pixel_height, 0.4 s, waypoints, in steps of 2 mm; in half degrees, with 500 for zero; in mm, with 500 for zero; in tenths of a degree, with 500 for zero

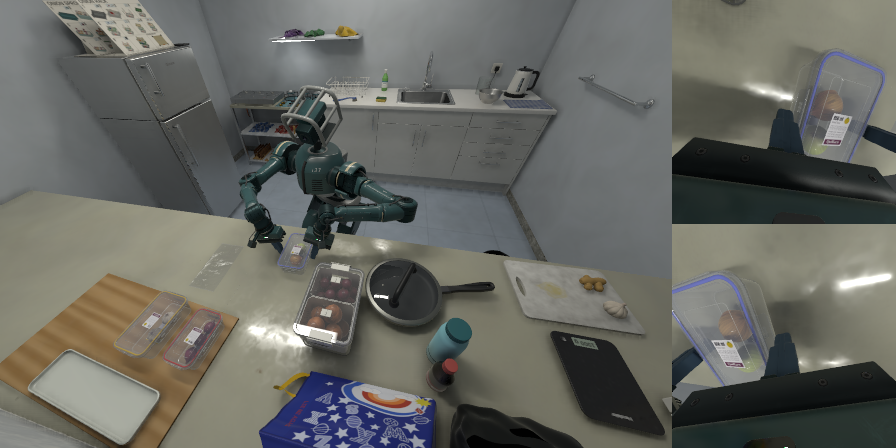R -263 750 628, 28 96 -6, -94 28 20, 0. L -123 748 596, -32 94 -14, -94 -29 20, 0. Base. Camera 1640, -3 69 72, 100 4 0

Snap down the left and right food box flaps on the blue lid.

R283250445500500500500 L310254445500500500500 B500500501
